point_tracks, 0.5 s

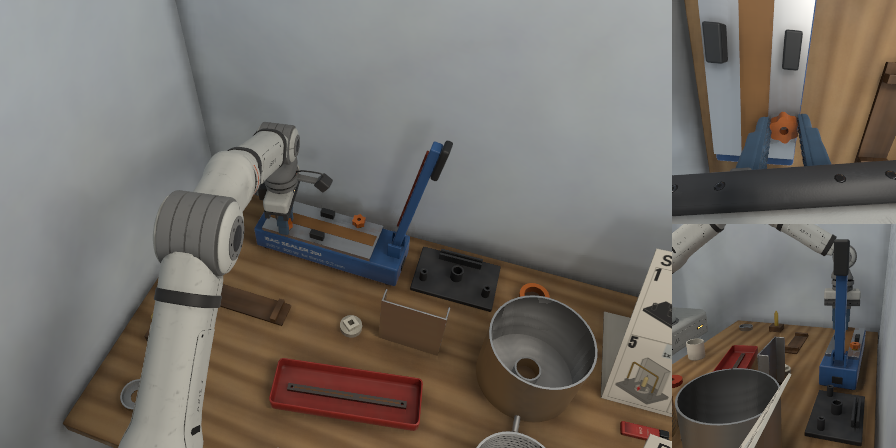R -104 -3 1259, 1 64 77, -18 76 -63, 27. Camera 1062, -1 -64 -77
0: (280.5, 181.8, 1.167)
1: (287.5, 213.1, 1.274)
2: (282.3, 230.1, 1.244)

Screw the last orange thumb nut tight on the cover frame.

0: (280.4, 182.2, 1.166)
1: (289.5, 220.6, 1.261)
2: (280.3, 223.2, 1.257)
